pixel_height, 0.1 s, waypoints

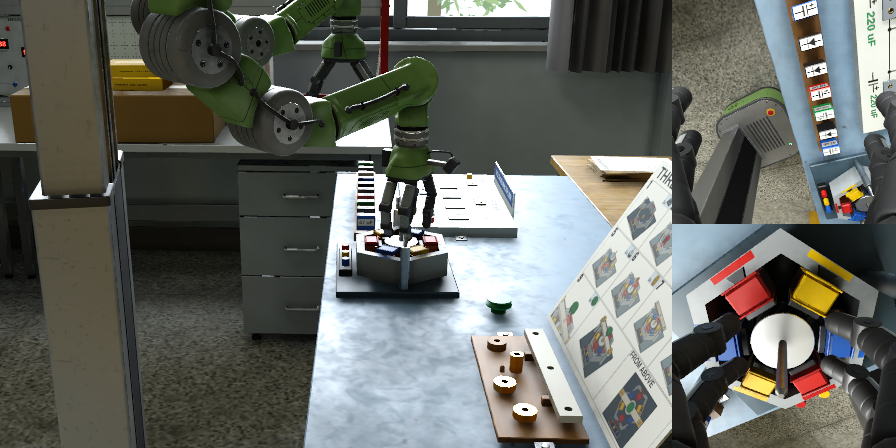R 129 480 1370, 0 100 -1, -50 -1 -86, 59, tips 19 -38 146, 18 37 146, -18 37 146, -18 -37 146. L 17 333 1773, 0 100 0, 95 0 -32, 126, tips 18 74 147, 18 -74 147, -18 -74 147, -18 74 147. Base. Camera 574, 0 33 94, 100 0 0

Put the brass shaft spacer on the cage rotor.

R419225098500500501501t500501499i500501500m500502501r500498500 L343101241500500500500 B500499500
